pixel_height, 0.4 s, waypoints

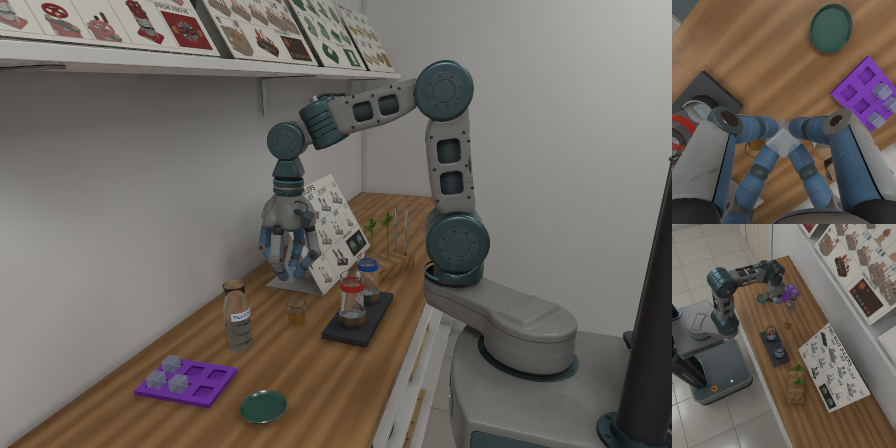R -105 353 806, -6 100 -2, -95 -5 32, 22, tips 0 -21 156, 20 0 157, 0 20 157, -21 0 157. Base. Camera 564, -1 31 95, 100 2 0

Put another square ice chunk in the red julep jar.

R336251216501503495485t500507497i488498495m500491496r511498495 B500500500
